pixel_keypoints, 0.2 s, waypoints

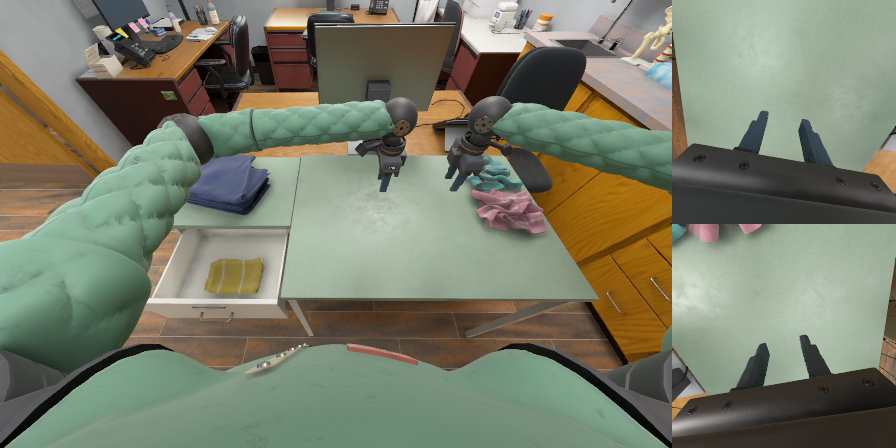R 363 -133 700, 0 57 82, 0 82 -57, 44. L 146 -132 705, -1 58 82, 1 -82 58, 44. Base. Head 0 54. Camera 1509, 0 -58 -82

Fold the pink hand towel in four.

R654386502629424501635445502 L573387501561425501564446501 B500500500
